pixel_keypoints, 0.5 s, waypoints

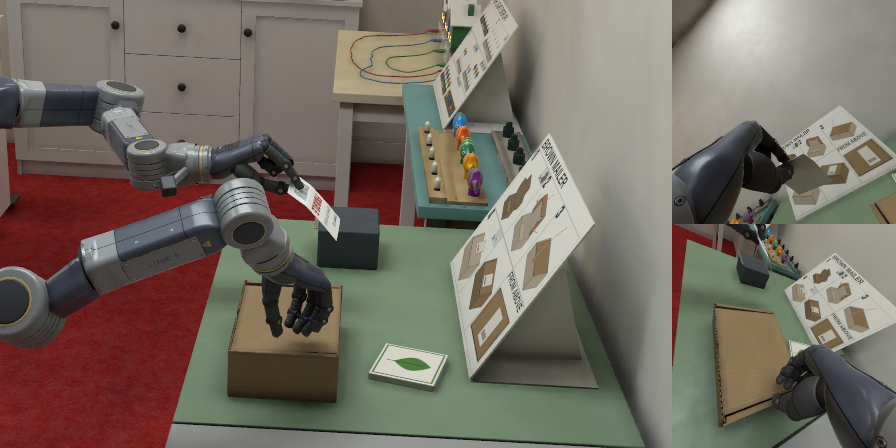R -71 140 1567, -12 90 43, 69 -23 68, 13, tips 15 33 125, 21 61 125, 4 61 125, -12 61 122, -28 63 109. L -66 -62 1786, 82 54 20, -58 75 32, 0, tips 15 -41 123, 17 -51 125, 6 -45 62, -10 -42 56, -22 -42 51. Base. Camera 841, 5 -92 -38

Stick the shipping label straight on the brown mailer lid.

R457534500439654499458642501t500500500i500500500m500500500r500500500l500500500 L381429439444500439452485439t501492497i501508497m500500500r500500500l500500500
